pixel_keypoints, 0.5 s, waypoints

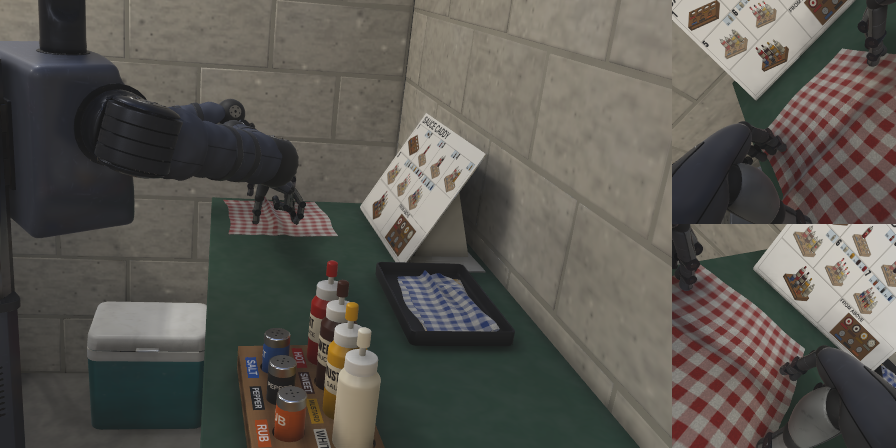R -142 -15 1743, -7 94 33, 96 -2 27, 78, tips 15 3 126, 23 95 127, 6 96 126, -10 41 65, -21 39 59. L -175 -83 1930, -7 94 33, -100 -7 -2, 81, tips 15 -1 126, 21 -95 126, 4 -100 126, -12 -97 122, -27 -94 107. Base. Camera 605, 9 -94 -33

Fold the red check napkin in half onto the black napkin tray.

R444415501423491502461489500t500499498i500496498m500493500r500500501l500500501 L437384501417450501452453501t500498498i500507499m500510499r500508500l500504502 B500500500
